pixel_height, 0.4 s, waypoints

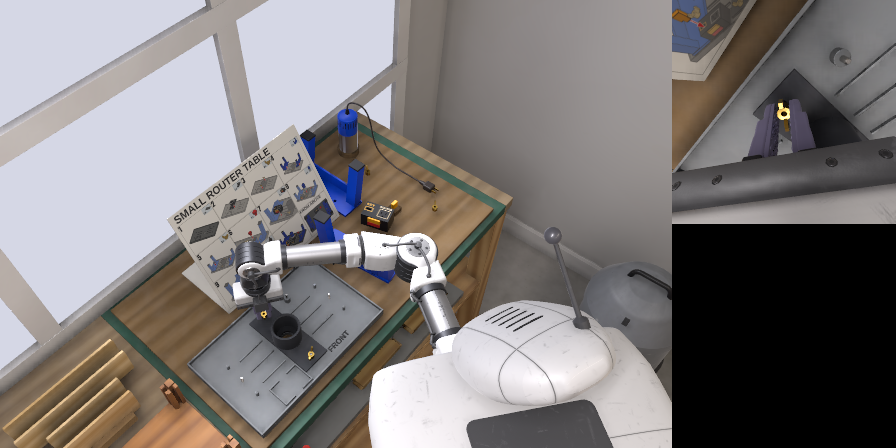R -230 1336 793, 0 100 0, 97 0 24, 14. Base. Camera 1392, -3 78 62, 100 4 0

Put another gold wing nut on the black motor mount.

R263313048501531500486 B500500500
